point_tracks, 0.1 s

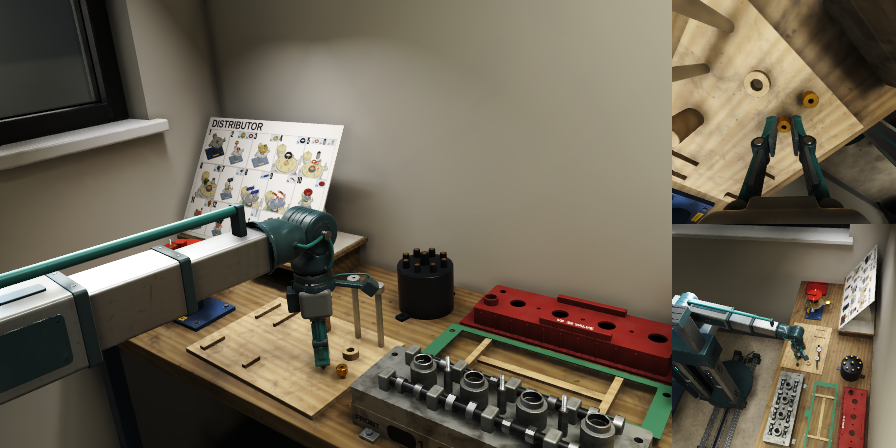R -25 223 989, 9 94 34, 6 34 -94, 17. Base. Camera 587, -8 -94 -34
0: (313.9, 289.6, 0.948)
1: (320.4, 345.9, 1.006)
2: (321.1, 357.8, 0.971)
base: (0.000, 0.000, 0.000)

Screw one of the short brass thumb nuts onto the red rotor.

0: (303.9, 270.9, 0.951)
1: (310.5, 329.3, 1.006)
2: (311.7, 338.0, 0.978)
